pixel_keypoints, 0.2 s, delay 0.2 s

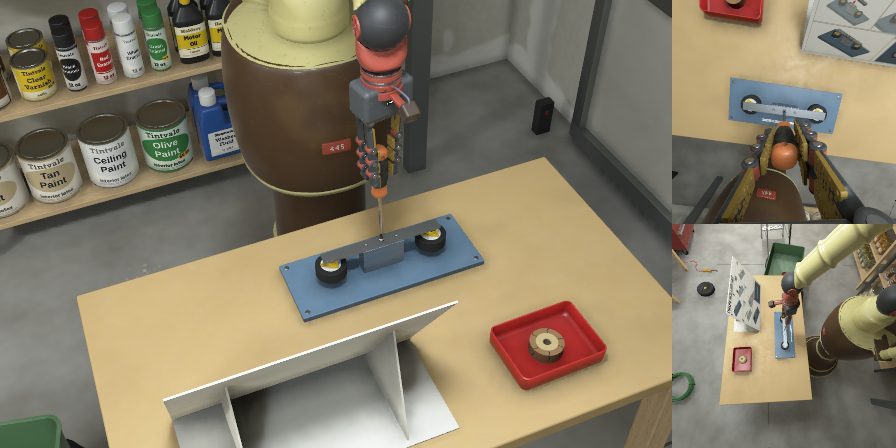R 76 -95 1412, 4 72 70, -85 39 -36, 30. Base. Camera 1166, -4 -71 -70

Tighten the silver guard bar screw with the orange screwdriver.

R543323498548400500538421495 B500500500
